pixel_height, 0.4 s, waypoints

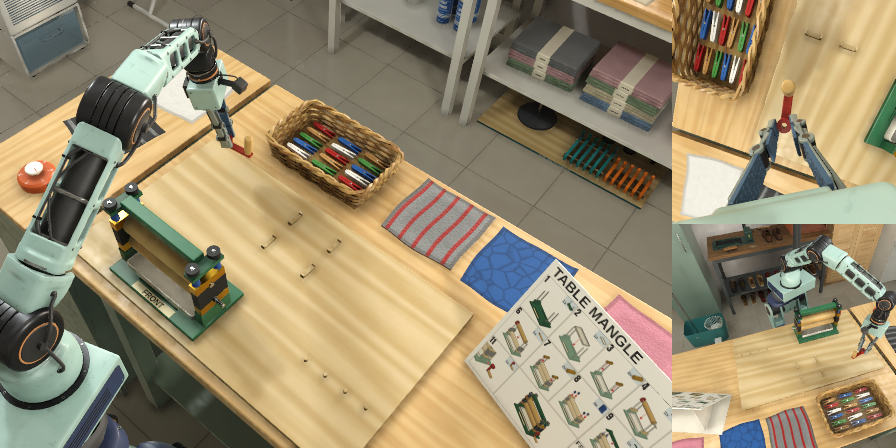R -217 1092 1103, 16 99 2, -10 3 -99, 21. Base. Camera 1253, 3 79 61, 100 -3 0

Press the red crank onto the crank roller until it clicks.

R224142251516514539489 B500500500
